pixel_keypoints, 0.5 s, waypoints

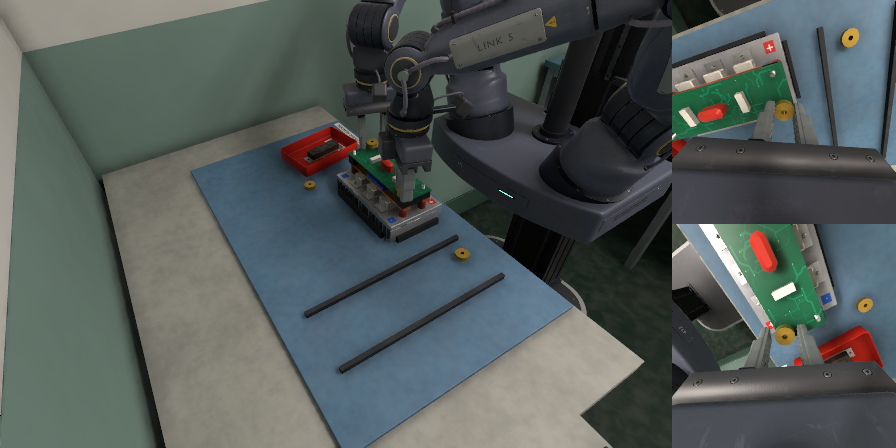R 77 -174 828, 6 73 68, -99 14 -7, 32. L 121 -61 705, 6 73 68, 15 67 -73, 22. Base. Camera 551, -6 -73 -68

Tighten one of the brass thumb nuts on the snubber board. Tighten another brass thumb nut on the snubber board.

R535291500539366516531383484 L571357501583452509551443492 B500500500
